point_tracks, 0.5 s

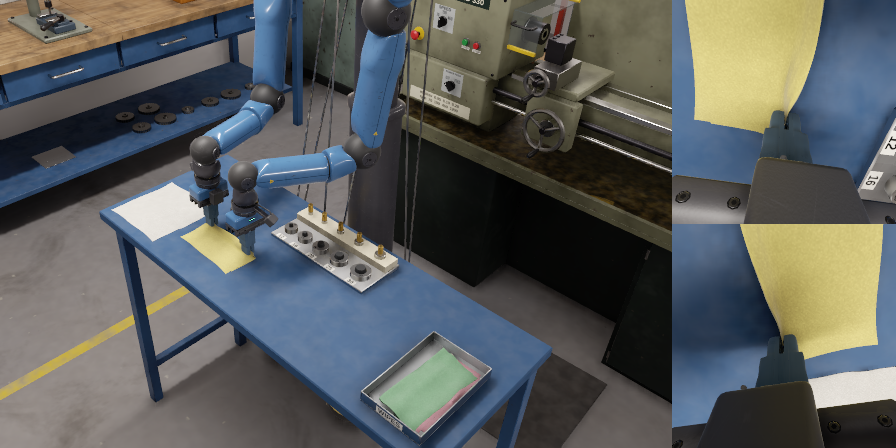R -345 -11 1872, -3 81 59, -73 39 -56, 2. L -233 64 1777, -3 81 59, 73 -39 56, 2. Base. Camera 1141, 3 -80 -59
0: (207.2, 182.8, 1.801)
1: (214.1, 217.6, 1.879)
2: (207.5, 220.6, 1.866)
10: (244.5, 210.0, 1.706)
11: (250.2, 245.4, 1.783)
12: (243.5, 248.8, 1.771)
base: (0.000, 0.000, 0.000)

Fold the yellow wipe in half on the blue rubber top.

0: (207.2, 184.9, 1.804)
1: (215.8, 218.7, 1.885)
2: (205.7, 223.4, 1.866)
10: (244.7, 211.9, 1.709)
11: (252.2, 246.3, 1.790)
12: (241.9, 251.5, 1.771)
